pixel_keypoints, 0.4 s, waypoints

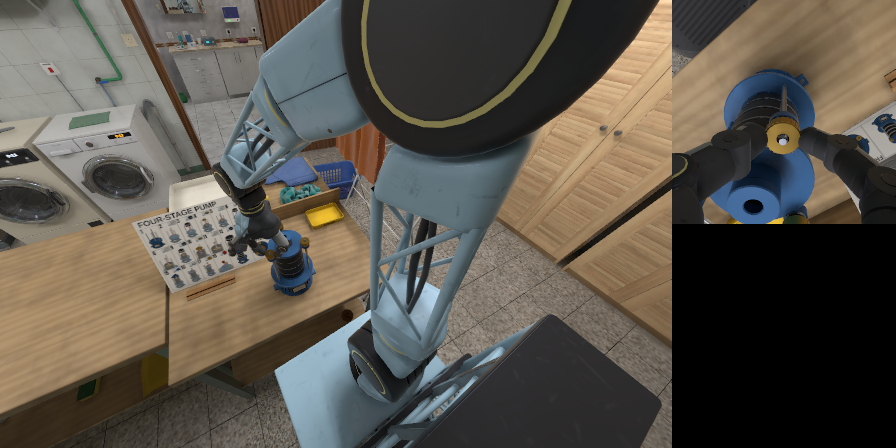R -205 84 685, 1 68 73, -97 -17 16, 24, tips 0 -25 175, 30 106 170, 0 21 177, -30 106 171. Base. Camera 1631, 0 -68 -73

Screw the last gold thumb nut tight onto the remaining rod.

R424500500435545492431535507t500501499i500499501m500498500r500499501 B500500500
